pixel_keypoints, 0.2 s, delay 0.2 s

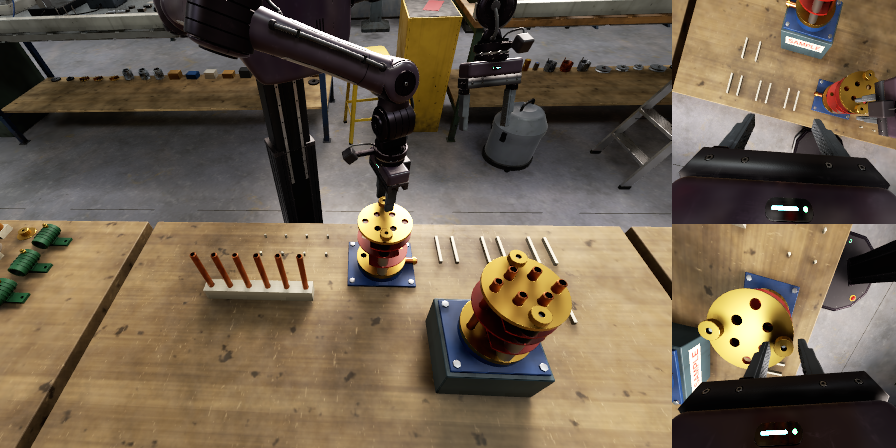R 117 -58 769, 4 67 75, -28 -71 65, 39. L 322 -220 697, 9 90 42, -99 12 -5, 82. Base. Camera 736, -4 -67 -75

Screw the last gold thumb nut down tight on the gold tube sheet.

R552401500559467515536458485 L653257501623352501669344501 B500500500
